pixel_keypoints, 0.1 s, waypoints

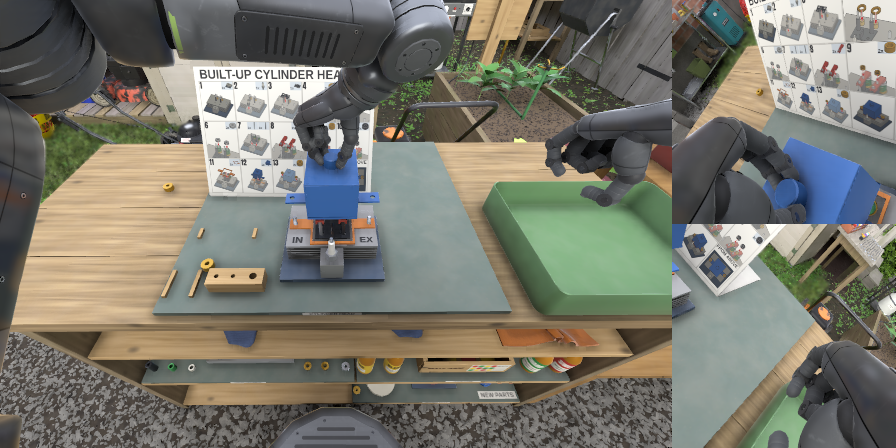R 324 -51 383, 1 68 73, -26 -71 66, 19, tips 16 23 106, 17 71 107, 7 43 74, -10 40 66, -22 39 59. L -8 -110 457, 0 67 74, 83 42 -38, 17, tips 15 -29 124, 23 -62 126, 6 -61 125, -10 -43 56, -22 -42 51. Base. Head 0 45. Camera 494, 0 -68 -73

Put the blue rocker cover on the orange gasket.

R799314501743459496718430504i500500501m500500500r500500500l500500500 L492315554499423548488417535t503473489i498516494m500513495r500501500l501501500 B500500500 E503500
